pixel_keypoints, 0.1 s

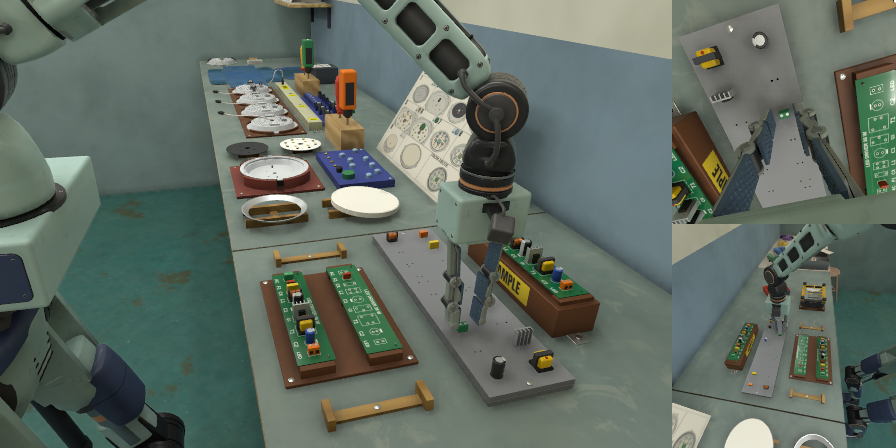R 179 118 691, -1 89 45, -97 10 -23, 27. Base. Camera 467, 0 -90 -45

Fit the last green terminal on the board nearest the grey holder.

R639512501643623501613631501 B500500500
